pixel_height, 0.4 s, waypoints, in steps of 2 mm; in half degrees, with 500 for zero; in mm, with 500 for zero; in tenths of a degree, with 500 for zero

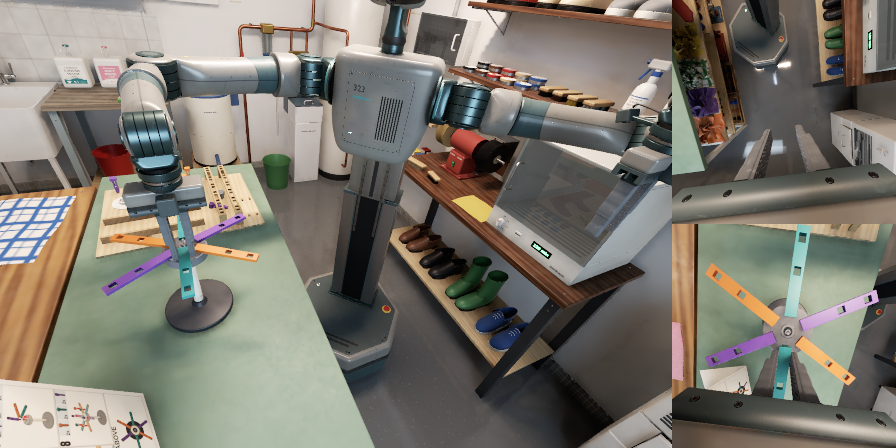R -282 473 482, 1 100 -1, 91 -1 41, 21. L 574 323 486, 1 100 1, 91 -1 40, 44. Base. Camera 1595, 6 60 79, 100 -10 0

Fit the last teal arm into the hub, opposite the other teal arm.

R184256552501500500492 L602225636500500500500 B500500500
